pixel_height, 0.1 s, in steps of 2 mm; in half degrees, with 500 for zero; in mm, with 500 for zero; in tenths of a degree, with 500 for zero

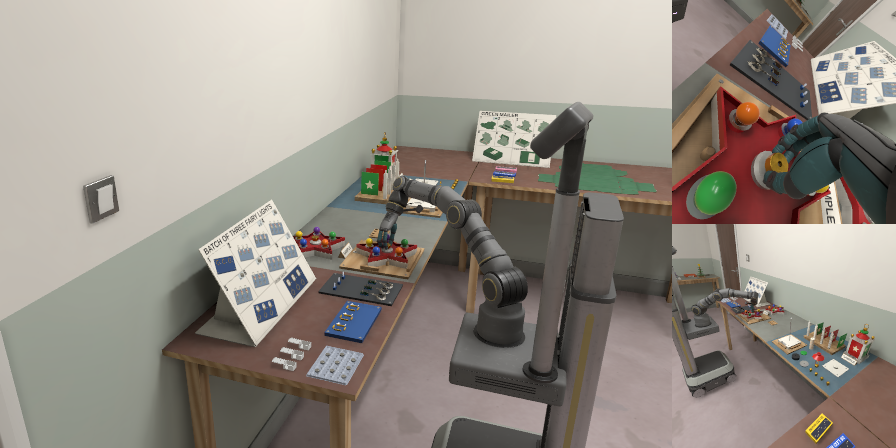R 178 801 1827, 0 100 0, -67 0 -75, 18, tips 13 24 104, 20 54 105, 5 55 105. Base. Camera 1640, 0 37 93, 100 1 0

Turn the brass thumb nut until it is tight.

R386244420501536499485t502513496i499495499m500492497 B500500500
